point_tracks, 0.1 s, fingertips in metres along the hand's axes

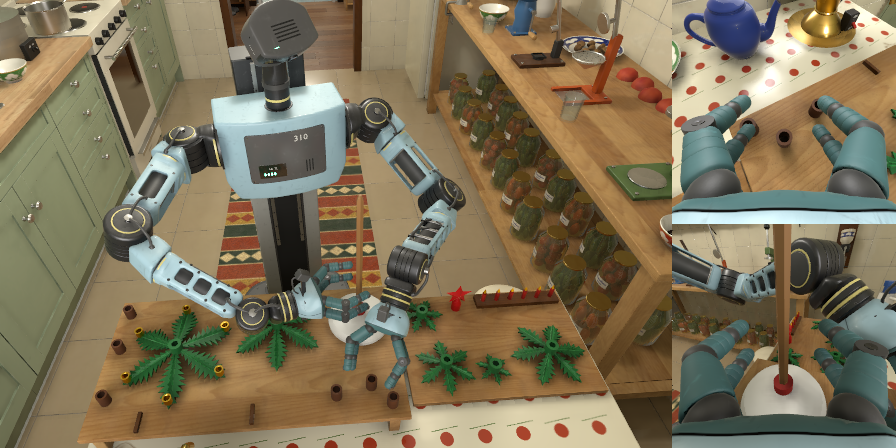R 40 132 976, 93 -24 27, 36 62 -70, 72, tips 19 -44 131, 19 44 131, -19 44 131, -19 -44 132. L 67 286 891, -35 93 -15, -90 -28 34, 69, tips 19 43 131, 19 -42 131, -19 -42 131, -19 42 131. Base. Camera 948, -2 -74 -67
0: (299.6, 301.2, 0.944)
1: (345.6, 270.3, 1.008)
2: (362.4, 301.1, 0.944)
3 thumb: (0.019, -0.044, 0.131)
4 index: (0.019, 0.044, 0.131)
5 middle: (-0.019, 0.044, 0.131)
6 ring: (-0.019, -0.044, 0.132)
10: (390.2, 311.8, 0.909)
11: (349.0, 362.4, 0.906)
12: (391.4, 380.3, 0.876)
13 thumb: (0.019, 0.043, 0.131)
14 index: (0.019, -0.042, 0.131)
15 middle: (-0.019, -0.042, 0.131)
16 ring: (-0.019, 0.042, 0.131)
base: (0.000, 0.000, 0.000)

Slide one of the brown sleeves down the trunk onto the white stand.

0: (282.3, 306.7, 0.935)
1: (330.8, 275.7, 0.997)
2: (345.7, 307.7, 0.932)
3 thumb: (0.019, -0.045, 0.131)
5 middle: (-0.019, 0.045, 0.131)
10: (390.1, 311.9, 0.909)
11: (349.0, 362.5, 0.906)
12: (391.2, 380.3, 0.876)
13 thumb: (0.019, 0.042, 0.131)
14 index: (0.019, -0.042, 0.132)
15 middle: (-0.019, -0.042, 0.132)
